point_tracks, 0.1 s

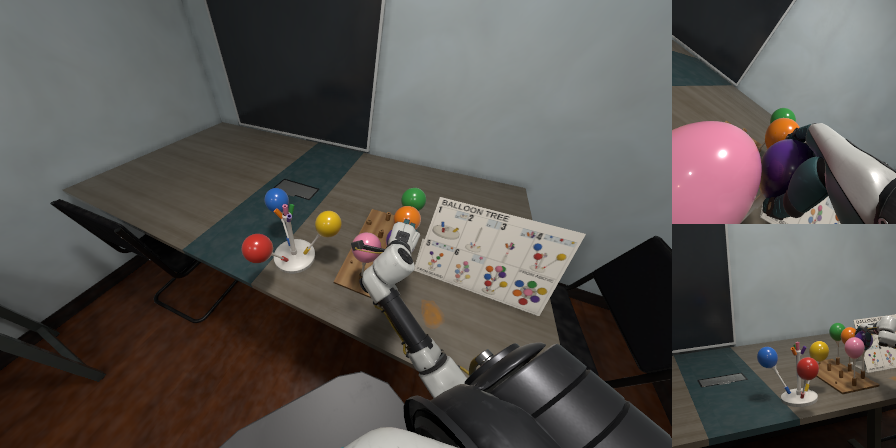R 198 56 726, 20 32 93, 37 -90 23, 79, tips 15 1 124, 21 95 126, 4 96 125, -13 94 122, -28 93 108. Base. Camera 751, 0 -72 -69
0: (398.4, 229.6, 0.615)
1: (391.3, 254.7, 0.715)
2: (400.5, 226.5, 0.738)
3: (0.015, 0.001, 0.124)
4: (0.021, 0.095, 0.126)
5: (0.004, 0.096, 0.125)
6: (-0.013, 0.094, 0.122)
7: (-0.028, 0.093, 0.108)
base: (0.000, 0.000, 0.000)

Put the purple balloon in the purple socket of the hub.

0: (400.4, 222.4, 0.596)
1: (393.6, 246.9, 0.698)
2: (401.7, 222.3, 0.717)
3: (0.015, 0.005, 0.125)
4: (0.021, 0.095, 0.127)
5: (0.004, 0.095, 0.125)
6: (-0.012, 0.094, 0.122)
